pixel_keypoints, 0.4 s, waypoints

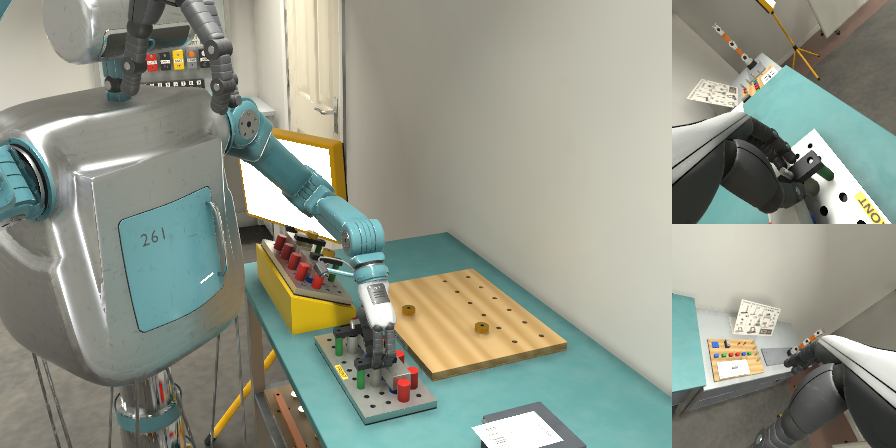R -140 -119 595, 2 93 37, 84 19 -51, 96, tips 15 -12 123, 21 106 124, 4 106 125. L 73 244 1250, -1 94 34, -36 -31 88, 24, tips 15 -25 124, 24 -64 126, 7 -65 125. Base. Camera 767, -2 -93 -37

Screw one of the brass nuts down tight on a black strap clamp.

R325108500 L543575505535654509548675499t500505500i500491500m500492500 B500500500
